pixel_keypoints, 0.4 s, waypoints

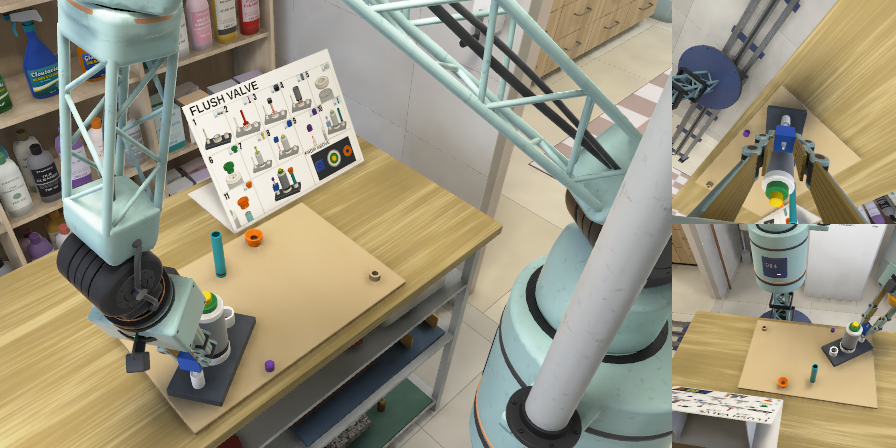R -236 205 981, 5 46 88, -98 -16 14, 34. Camera 946, 3 -74 -67

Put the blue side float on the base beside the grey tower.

R337671523363706523351702518
